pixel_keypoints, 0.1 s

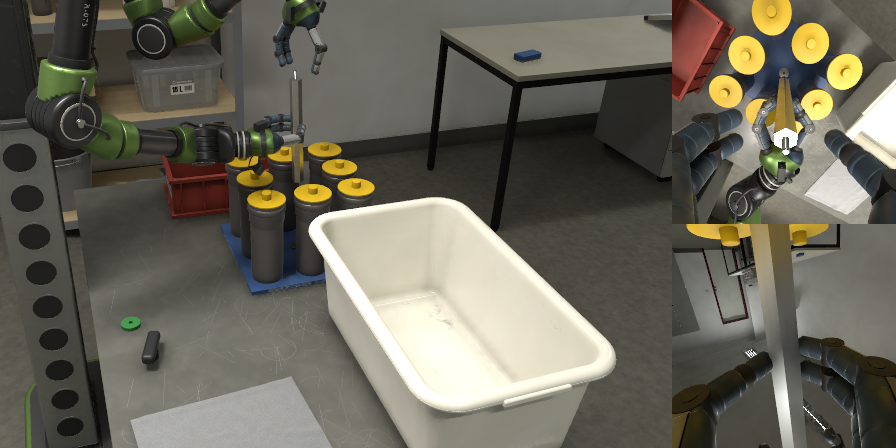R -95 -226 1752, 61 -38 70, -79 -35 50, 18, tips 0 -17 143, 12 18 145, -12 19 145. L -80 -360 1694, -4 86 50, 77 35 -53, 69, tips 0 44 145, 12 -43 146, -12 -43 147. Base. Camera 1038, 4 -86 -50

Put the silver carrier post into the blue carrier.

R428375504464358509457353505t500517493i500485494m500483493 L464179500480266499448251501t500500500i500500500m500499500 B500500500
